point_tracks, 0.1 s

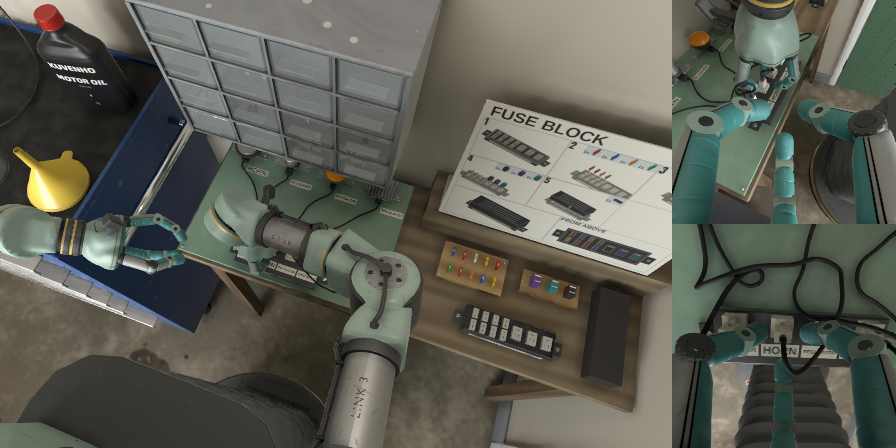R -141 53 937, 8 27 96, 70 67 -25, 33, tips 0 -25 146, 21 13 146, -21 12 146. L -291 47 811, 87 15 47, 29 61 -73, 30, tips 0 23 147, 20 -11 146, -20 -11 146. Base. Camera 1721, -1 -39 -92
0: (253.1, 233.9, 0.822)
1: (259.5, 239.5, 0.944)
2: (276.4, 256.8, 0.931)
3: (0.000, -0.025, 0.146)
4: (0.021, 0.013, 0.146)
5: (-0.021, 0.012, 0.146)
10: (102.1, 239.9, 0.754)
11: (175.8, 257.9, 0.793)
12: (175.0, 240.1, 0.829)
13: (0.000, 0.023, 0.147)
14: (0.020, -0.011, 0.146)
15: (-0.020, -0.011, 0.146)
base: (0.000, 0.000, 0.000)

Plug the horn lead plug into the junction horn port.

0: (250.0, 227.4, 0.793)
1: (256.9, 233.9, 0.915)
2: (274.4, 251.8, 0.902)
4: (0.021, 0.013, 0.147)
5: (-0.022, 0.012, 0.146)
10: (102.0, 239.9, 0.754)
11: (175.8, 257.9, 0.793)
12: (175.0, 240.1, 0.829)
14: (0.020, -0.011, 0.147)
